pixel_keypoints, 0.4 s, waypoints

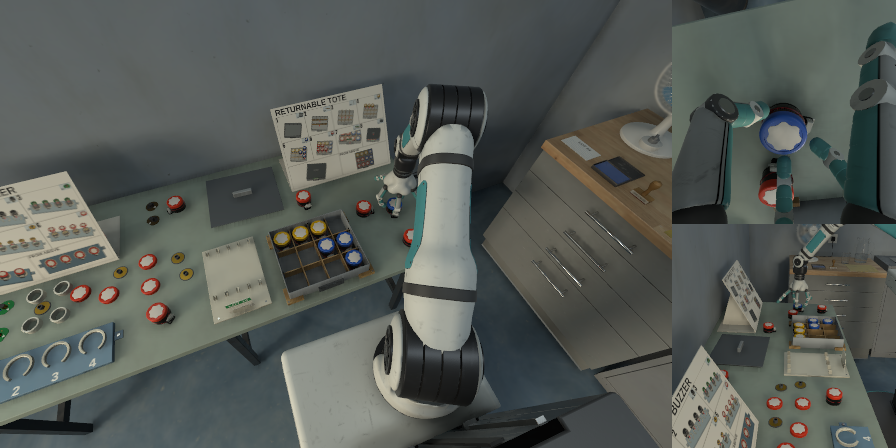R 210 -78 1088, 1 57 82, -67 61 -42, 61, tips 0 -39 147, 108 -35 133, 23 31 147, -22 31 147, -113 -36 129. Base. Camera 1688, 0 -58 -82

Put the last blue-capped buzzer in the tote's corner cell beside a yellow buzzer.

R563431499563457497552475502t500506500i504499496m496495500r503496500l501500500 B500500500
